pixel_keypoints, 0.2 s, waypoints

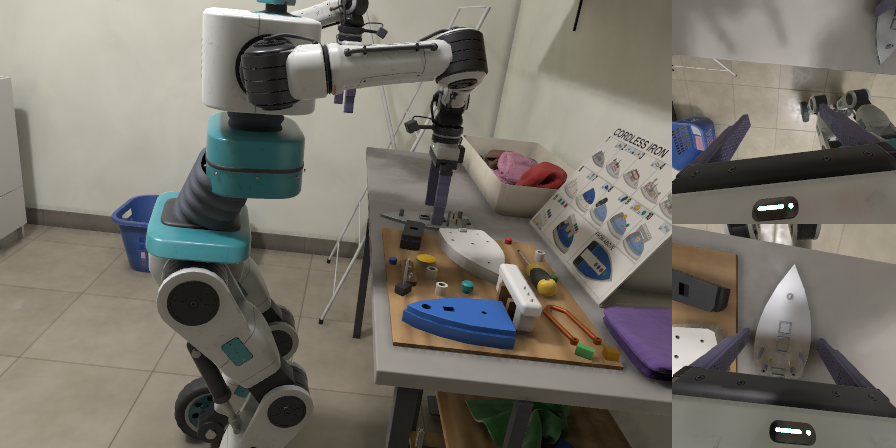R 232 -34 1315, -10 93 36, 5 -36 93, 124. L 20 -331 1525, -10 93 36, 19 37 -91, 128. Base. Camera 451, 10 -93 -36

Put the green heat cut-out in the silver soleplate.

R609377479605467479598439481 L511252500 B500500500
